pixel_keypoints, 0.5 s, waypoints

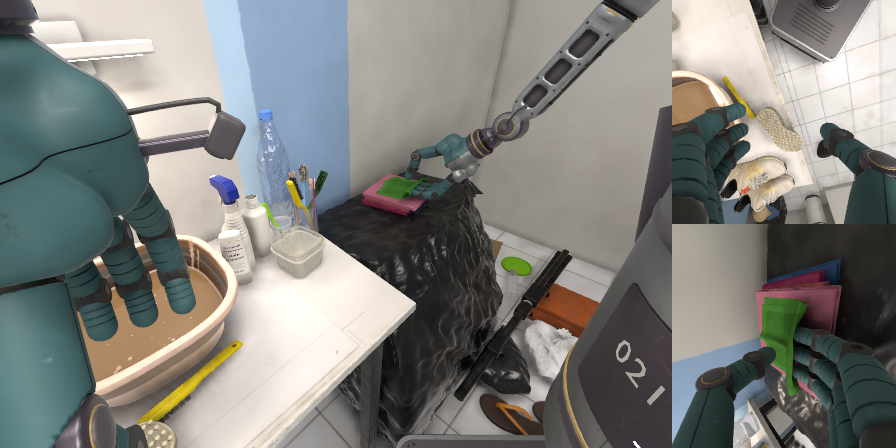R 289 -156 1135, -58 34 74, 56 83 6, 27, tips 0 -29 232, 37 27 235, 0 26 234, -37 27 234. L -164 117 254, 4 84 54, 42 48 -77, 126, tips 0 78 232, 37 -76 235, 0 -76 235, -37 -76 235. Camera 519, -4 -84 -54

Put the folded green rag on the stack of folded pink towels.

R605409499574423499583442499t500499500i500501500m500501500r500501500 L224541500292859491305621505t500500500i500500500m500500500r500500500
